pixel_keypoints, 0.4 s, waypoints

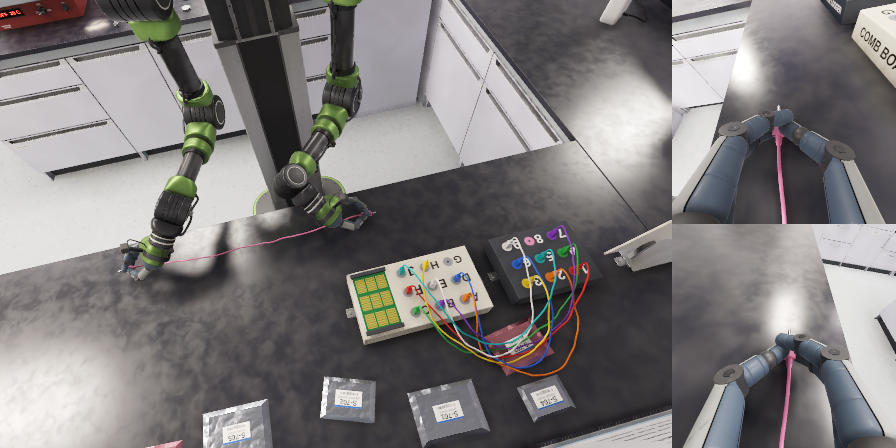R -560 122 997, -79 44 43, -33 -89 31, 0, tips 0 -3 143, 12 0 143, -12 16 147. L 79 -26 1039, 84 7 53, 12 94 -32, 0, tips 0 3 142, 12 1 143, -12 -16 148. Base. Camera 920, -6 -51 -86

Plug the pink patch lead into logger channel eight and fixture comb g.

R291515376276553404277541408t500509496i500495498m500482493 L492448381526467407524458411t500492496i500504498m500519492 B500500500
